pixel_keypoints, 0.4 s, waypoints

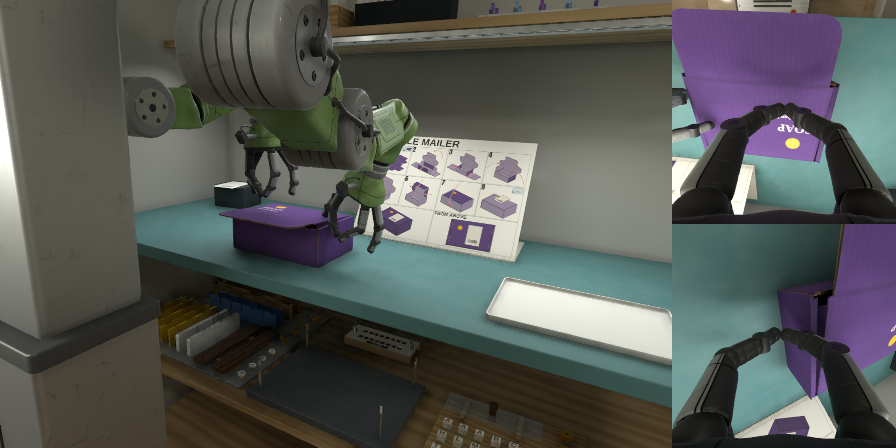R 17 17 922, -35 80 49, -72 -56 41, 0, tips 19 -10 147, 18 4 144, -18 69 146, -18 -66 147. L -156 -79 986, 4 98 21, -88 -6 48, 0, tips 19 7 148, 18 -6 147, -18 -52 147, -18 55 146. Base. Camera 320, 3 -97 -25

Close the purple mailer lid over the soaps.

R528440501510514500504506500t500501500i500500500m500494499 L435380404432465414440466413t500497499i500503499m500508500r500492500 B500500500
